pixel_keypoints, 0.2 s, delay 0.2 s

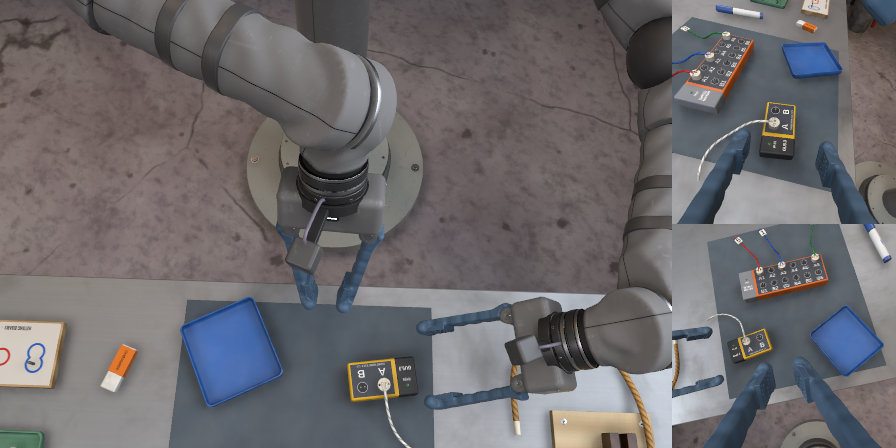R -10 78 671, -4 72 69, -100 -9 4, 21. L 125 174 749, -75 28 60, -6 -93 36, 74. Camera 843, 0 -36 -93

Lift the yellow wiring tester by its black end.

R497494500512614498475609498 L685687513591657508602771509
